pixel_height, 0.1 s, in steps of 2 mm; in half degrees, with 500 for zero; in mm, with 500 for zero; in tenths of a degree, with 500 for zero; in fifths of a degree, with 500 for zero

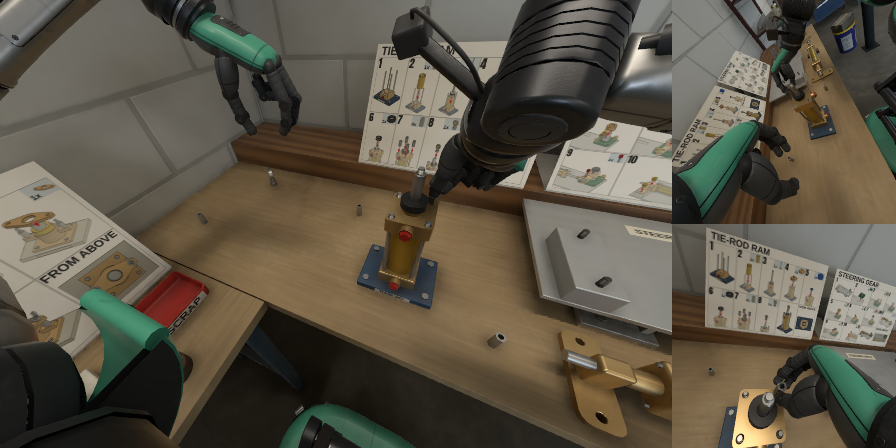R 140 210 279, -22 94 27, 74 -2 67, 6, tips 11 37 124, 24 56 126, 6 59 126, -10 41 57, -22 40 52. L -118 134 361, 1 100 0, -100 1 6, 40, tips 15 -20 125, 23 -74 125, 6 -75 126, -10 -41 66, -22 -39 60. Base. Head 24 36. Camera 1256, -5 71 71, 100 7 0

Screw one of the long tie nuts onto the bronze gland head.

R438186523499478500502t502499499i500502499m500501499r500499500l501500500 L267124561500500500501t500500500i500500501r500500500l500499500 B500500500
